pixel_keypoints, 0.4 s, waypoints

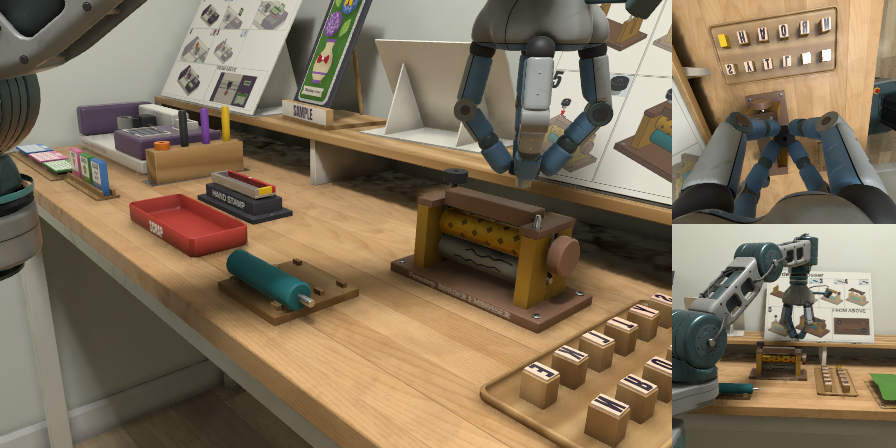R 173 -61 551, 0 95 31, -97 -8 23, 21, tips 0 -20 156, 21 0 156, 0 20 156, -19 0 155. Base. Camera 280, 1 -95 -32

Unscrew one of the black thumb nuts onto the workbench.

R654244454657458461627454456t500510495i481500490m501481490r517500491 B499500500
